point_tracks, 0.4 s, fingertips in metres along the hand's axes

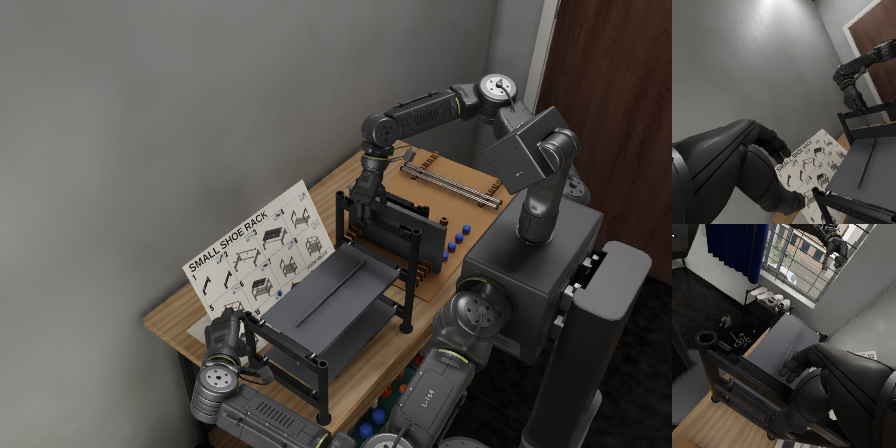R 97 -20 1626, 26 71 65, -60 65 -46, 44, tips 9 11 104, 18 68 105, 3 67 105, -8 34 55, -18 33 50. L -171 200 1286, 20 14 97, 26 95 -19, 41, tips 9 -5 104, 18 -59 105, 3 -59 105, -8 -34 56, -18 -33 50. Base. Camera 1407, 0 -74 -67
0: (364.1, 175.9, 1.548)
1: (384.0, 205.7, 1.641)
2: (368.2, 223.3, 1.612)
3 thumb: (0.009, 0.011, 0.104)
4 index: (0.018, 0.068, 0.105)
5 middle: (0.003, 0.067, 0.105)
6 ring: (-0.008, 0.034, 0.055)
7 little: (-0.018, 0.033, 0.050)
10: (219.6, 331.3, 1.169)
11: (246.8, 346.6, 1.280)
12: (239.1, 314.5, 1.292)
13 thumb: (0.009, -0.005, 0.104)
14 index: (0.018, -0.059, 0.105)
15 middle: (0.003, -0.059, 0.105)
16 ring: (-0.008, -0.034, 0.056)
17 little: (-0.018, -0.033, 0.050)
base: (0.000, 0.000, 0.000)

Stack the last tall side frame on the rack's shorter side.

0: (372.0, 150.9, 1.521)
1: (385.5, 185.0, 1.615)
2: (371.6, 198.9, 1.588)
3 thumb: (0.013, 0.015, 0.104)
4 index: (0.020, 0.064, 0.105)
5 middle: (0.005, 0.062, 0.105)
7 little: (-0.017, 0.033, 0.049)
10: (219.5, 331.4, 1.169)
11: (246.7, 346.6, 1.280)
12: (239.0, 314.5, 1.292)
13 thumb: (0.009, -0.006, 0.104)
14 index: (0.018, -0.060, 0.105)
15 middle: (0.003, -0.060, 0.105)
16 ring: (-0.009, -0.034, 0.055)
